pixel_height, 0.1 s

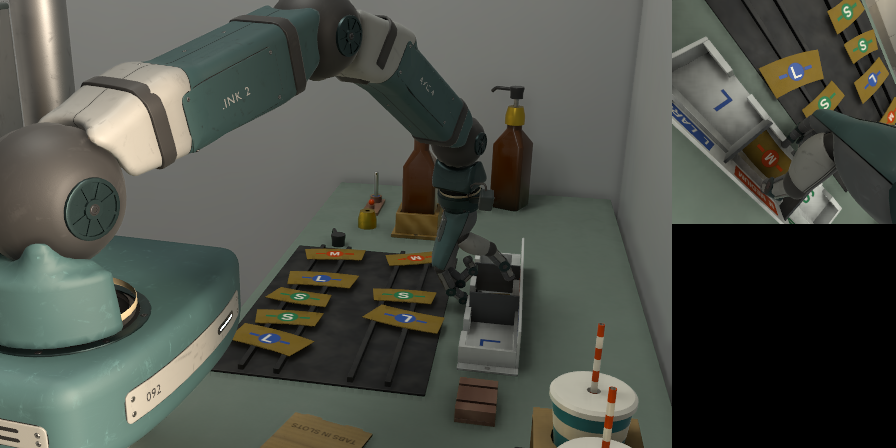R 227 491 1133, 68 73 5, -73 67 16, 36, tips 15 11 124, 15 80 125, 6 43 69. Base. Camera 526, 0 33 95, 100 0 0

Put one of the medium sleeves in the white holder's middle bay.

R484285035500500500503t500500500i500504500m500500501 B500500500
